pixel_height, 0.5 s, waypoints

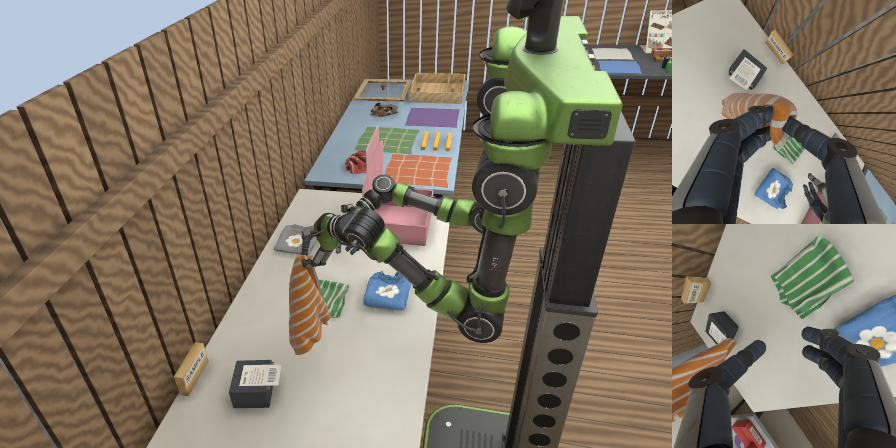R -42 1047 1384, -41 88 -23, 66 46 59, 39, tips 0 -29 146, 12 28 147, -12 28 147. L -140 848 1091, -59 79 15, -36 -43 83, 0, tips 0 4 142, 12 -8 144, -12 -7 144. Base. Camera 1299, -4 56 82, 100 7 0

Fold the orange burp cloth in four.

R344248252499500500499t500500500i500500500m500500500 L305255452501500501500t500484492i500515493m500515493 B500500500
